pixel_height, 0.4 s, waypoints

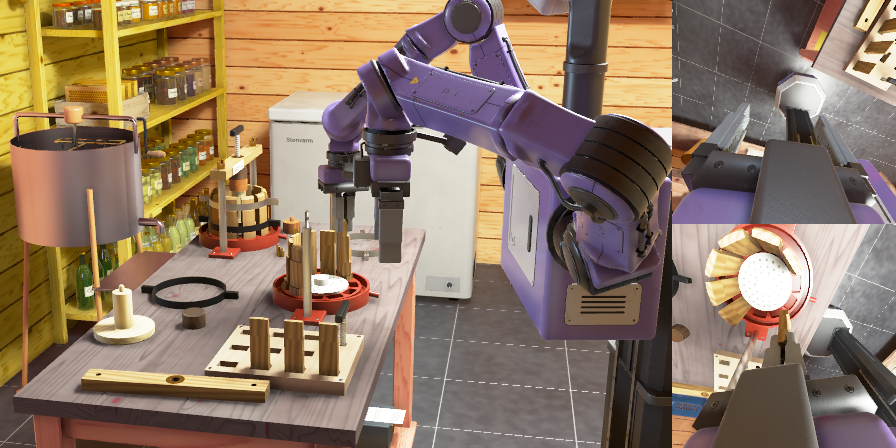R 17 534 1791, 0 100 -1, 96 0 29, 10. L 70 371 1169, 0 100 0, -1 0 100, 94. Base. Camera 712, 0 28 96, 100 0 0

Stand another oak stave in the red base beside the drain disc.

R351234138501519500490 L386240341500500500500 B500500500
